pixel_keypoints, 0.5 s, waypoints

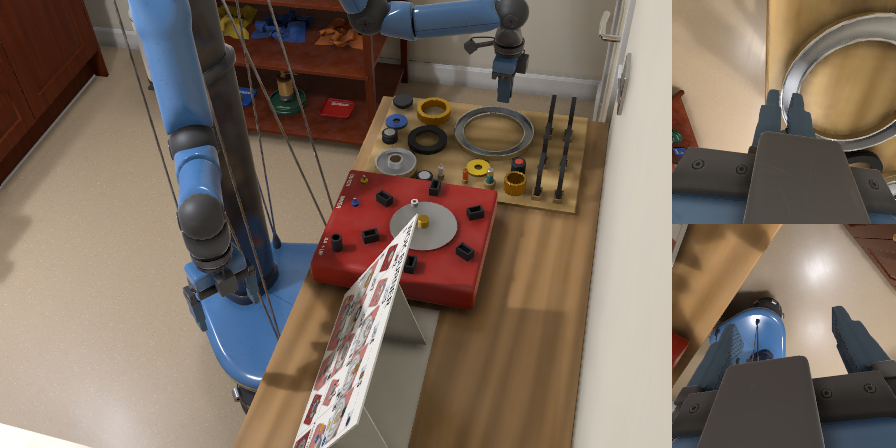R -195 151 1434, 9 73 68, -83 43 -35, 94. L 405 -310 1929, 8 70 71, -38 68 -62, 11. Base. Camera 1259, -8 -70 -71

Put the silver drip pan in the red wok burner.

R378554500 L669257510664325510667314510 B500500500
